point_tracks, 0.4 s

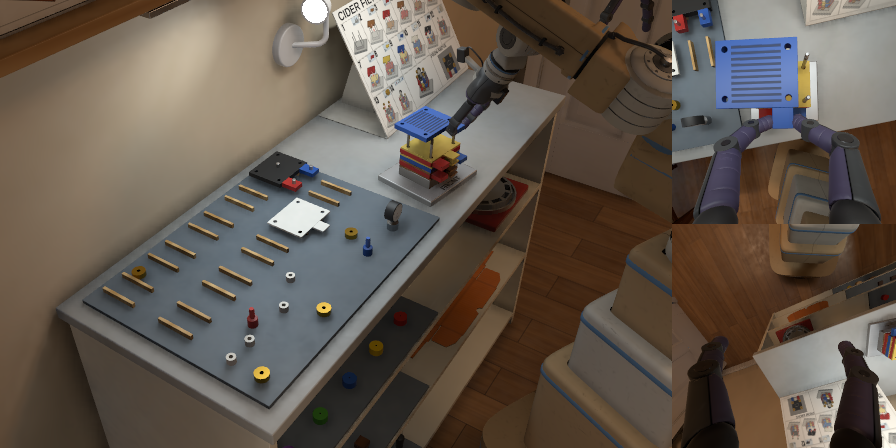R 574 -384 1461, 0 79 62, -86 32 -40, 126, tips 0 -74 146, 0 74 147. L 240 -189 1407, -32 54 78, 68 -44 59, 16, tips 0 16 145, 0 -17 146. Base. Camera 871, 0 -78 -62
0: (635.7, -27.7, 1.387)
1: (645.5, 24.3, 1.490)
2: (594.8, 40.0, 1.431)
3: (0.000, -0.074, 0.146)
4: (0.000, 0.074, 0.147)
10: (488.8, 82.7, 1.314)
11: (464.3, 122.2, 1.418)
12: (453.3, 129.0, 1.396)
13: (0.000, 0.016, 0.145)
14: (0.000, -0.017, 0.146)
base: (0.000, 0.000, 0.000)

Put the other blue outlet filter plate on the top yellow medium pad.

0: (636.0, -27.7, 1.387)
1: (645.7, 24.3, 1.491)
2: (595.0, 40.0, 1.432)
10: (496.2, 80.3, 1.335)
11: (469.1, 120.9, 1.434)
12: (462.6, 124.8, 1.421)
13: (0.000, -0.018, 0.124)
14: (0.000, 0.033, 0.107)
